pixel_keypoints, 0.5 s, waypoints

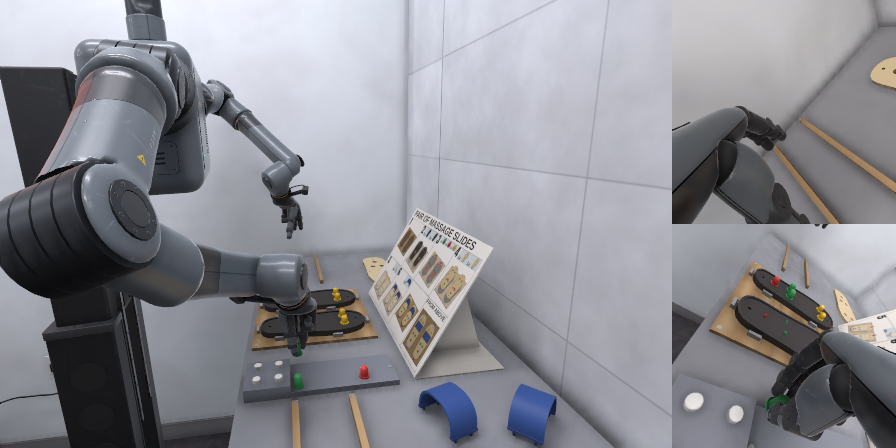R -83 249 770, 4 97 24, 13 -24 96, 7, tips 17 35 124, 25 58 124, 6 58 125, -13 41 57. L -144 22 1259, 3 97 24, -13 24 -96, 96, tips 17 12 122, 29 -106 124, 6 -107 125, -13 -40 67. Base. Camera 479, -3 -97 -23

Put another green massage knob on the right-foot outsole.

R459558627461634627463628615t500512496i500496499m500492497r500501499 L455456500t500500500i500500500m500500500r500500500 B500500500
